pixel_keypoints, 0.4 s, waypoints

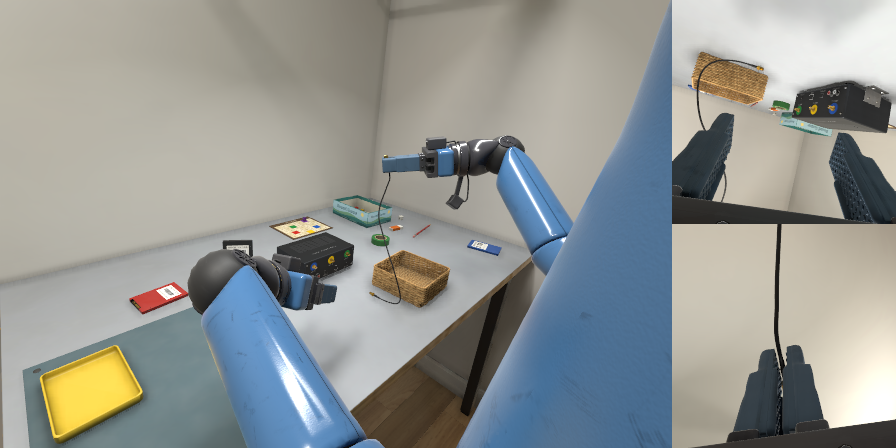R 108 -123 672, -98 5 17, -14 34 -93, 7. L -48 113 565, 34 21 92, -92 -13 37, 76. Base. Camera 447, 6 -93 -36

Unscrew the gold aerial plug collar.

R629339472568341443570341452 L417575479447580479489612440 B500500500
